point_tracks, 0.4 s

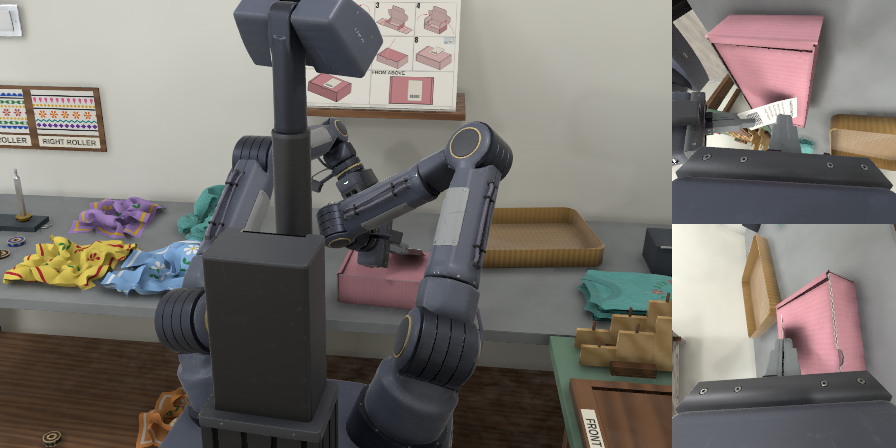R 140 52 1604, 63 22 75, -12 98 -19, 0. L 95 -5 1689, 50 86 -7, 38 -15 91, 0. Base. Camera 801, -1 -92 -39
0: (367.2, 235.9, 1.514)
1: (401.2, 242.9, 1.605)
2: (400.1, 252.2, 1.602)
10: (350.6, 174.9, 1.697)
11: (378.7, 220.1, 1.698)
12: (375.8, 221.4, 1.680)
base: (0.000, 0.000, 0.000)

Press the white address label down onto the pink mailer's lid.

0: (366.2, 251.2, 1.517)
1: (400.1, 257.5, 1.609)
2: (399.1, 266.7, 1.605)
10: (369.7, 185.8, 1.688)
11: (397.9, 231.3, 1.689)
12: (395.1, 232.8, 1.671)
